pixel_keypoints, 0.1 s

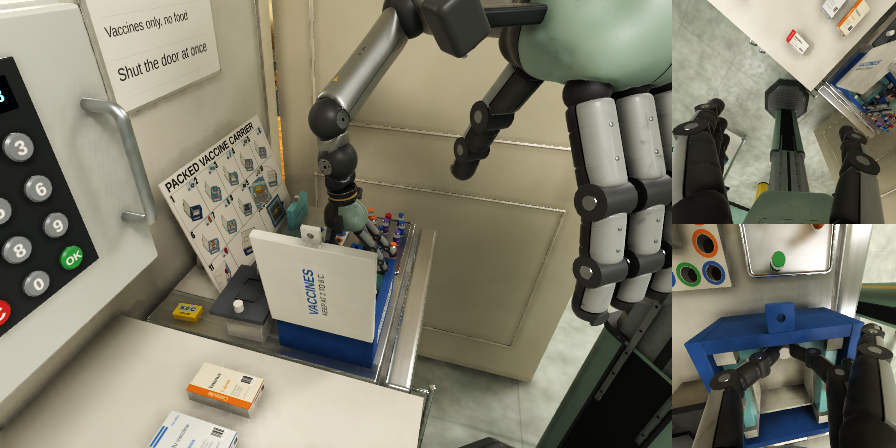R 34 73 883, 13 84 53, 95 4 -31, 10, tips 0 -14 144, 23 89 140, 0 14 146, -23 77 145. L 127 -9 260, 0 82 57, -31 -54 78, 126, tips 0 76 145, 23 -74 147, 0 -74 147, -23 -74 147. Base. Camera 665, 1 -82 -57

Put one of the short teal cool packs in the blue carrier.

R507479500506547501522549499t500499500i500500500m500501500r500500499 L761164500629407500789586501 B500500500
